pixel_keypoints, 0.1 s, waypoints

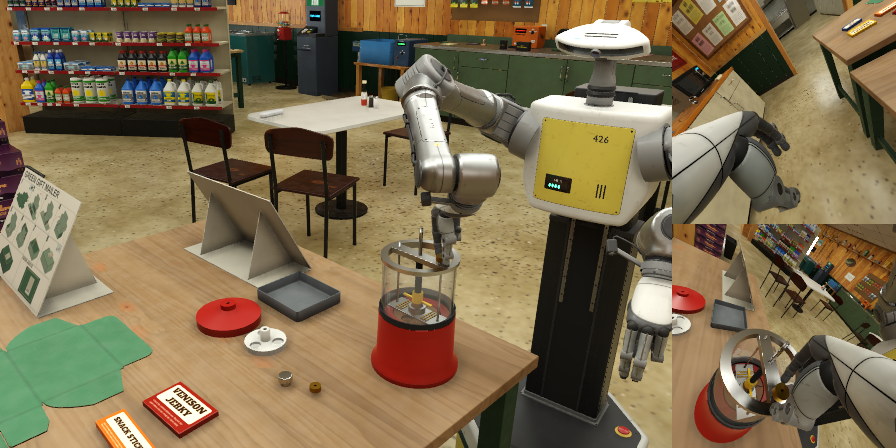R 219 64 1188, 0 93 37, -9 -37 92, 19, tips 15 26 134, 16 75 135, 7 46 77, -11 44 71. L 513 237 993, 0 93 37, 49 -32 81, 56, tips 13 -15 134, 26 -87 135, 7 -87 135, -11 -43 72. Base. Camera 794, 0 -93 -37

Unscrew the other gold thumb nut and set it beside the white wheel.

R607464500602551499606539501t500500500i500499500m500501502r500500501 L807611501795685502791721498t500500500i500500500m500500500r500499500 B500499500
